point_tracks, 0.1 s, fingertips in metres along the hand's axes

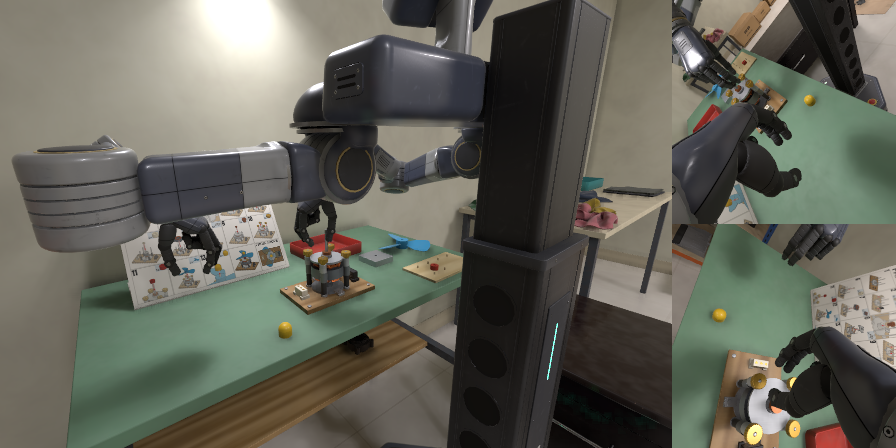R -40 34 758, 11 94 33, -97 18 -18, 29, tips 15 25 124, 24 69 126, 7 68 126, -10 40 62, -22 40 56. L -282 84 618, 1 97 26, -96 9 -27, 40, tips 15 -19 124, 24 -74 125, 7 -74 125, -10 -40 66, -22 -39 59. Base. Camera 388, -2 -97 -26
0: (311.4, 188.4, 0.718)
1: (328.2, 235.4, 0.762)
2: (308.3, 239.2, 0.753)
3 thumb: (0.015, 0.025, 0.124)
4 index: (0.024, 0.069, 0.126)
5 middle: (0.007, 0.068, 0.126)
6 ring: (-0.010, 0.040, 0.062)
7 little: (-0.022, 0.040, 0.056)
10: (182.1, 206.0, 0.587)
11: (173.8, 268.2, 0.610)
12: (207.1, 264.4, 0.626)
13 thumb: (0.015, -0.019, 0.124)
14 index: (0.024, -0.074, 0.125)
15 middle: (0.007, -0.074, 0.125)
16 ring: (-0.010, -0.040, 0.066)
17 little: (-0.022, -0.039, 0.059)
base: (0.000, 0.000, 0.000)

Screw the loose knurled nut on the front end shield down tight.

0: (306.9, 181.3, 0.728)
1: (322.6, 227.6, 0.777)
2: (304.1, 231.9, 0.762)
4 index: (0.024, 0.067, 0.126)
5 middle: (0.007, 0.069, 0.126)
6 ring: (-0.010, 0.040, 0.064)
7 little: (-0.022, 0.040, 0.058)
10: (182.2, 206.0, 0.587)
11: (174.0, 268.1, 0.611)
12: (207.2, 264.3, 0.627)
14 index: (0.024, -0.075, 0.125)
15 middle: (0.007, -0.075, 0.125)
